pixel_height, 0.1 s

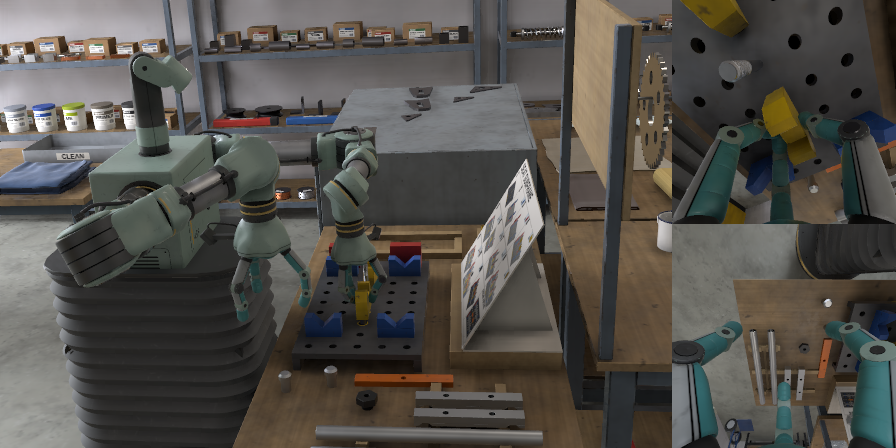R -155 606 1265, 0 100 0, 61 0 79, 104, tips 0 -60 146, 52 30 147, -52 30 147. L -2 778 1604, 6 100 0, 99 -6 -12, 15, tips 0 26 146, 6 -9 142, -5 -9 142. Base. Camera 867, -2 35 94, 100 7 0

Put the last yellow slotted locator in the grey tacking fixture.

R267298260500500500501t500500500i500500500m500500500 L358299082500500500485t500473486i480516483m520518481 B500500500
